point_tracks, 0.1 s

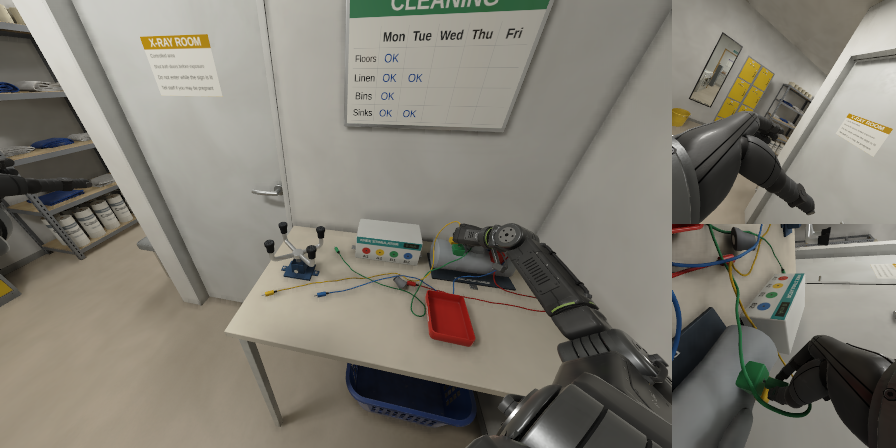R 423 61 762, 33 20 92, -89 -26 37, 5, tips 13 24 106, 13 47 106, 5 38 53, -8 36 47, -18 35 42. L -402 -67 307, 2 -38 92, 97 23 7, 81, tips 13 10 103, 18 -89 104, 3 -89 105, -11 -90 102, -24 -88 86. Base. Head -28 33. Camera 605, 0 -84 -55
0: (466.8, 235.6, 0.652)
1: (463.4, 241.9, 0.758)
2: (455.2, 239.7, 0.767)
3: (0.013, 0.024, 0.106)
4: (0.013, 0.047, 0.106)
5: (0.005, 0.038, 0.053)
6: (-0.008, 0.036, 0.047)
7: (-0.018, 0.035, 0.042)
10: (-126.9, 199.4, 0.196)
11: (80.4, 182.9, 0.310)
12: (2.3, 165.3, 0.303)
13: (0.013, 0.010, 0.103)
14: (0.018, -0.089, 0.104)
15: (0.003, -0.089, 0.105)
16: (-0.011, -0.090, 0.102)
17: (-0.024, -0.088, 0.086)
base: (0.000, 0.000, 0.000)
head: (-0.488, 0.575)

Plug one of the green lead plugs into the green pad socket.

0: (467.4, 236.9, 0.649)
1: (465.1, 238.9, 0.755)
2: (456.4, 236.7, 0.765)
3: (0.013, 0.023, 0.106)
4: (0.013, 0.050, 0.107)
10: (-126.3, 199.2, 0.196)
11: (80.7, 182.8, 0.310)
12: (2.6, 165.2, 0.303)
head: (-0.485, 0.578)
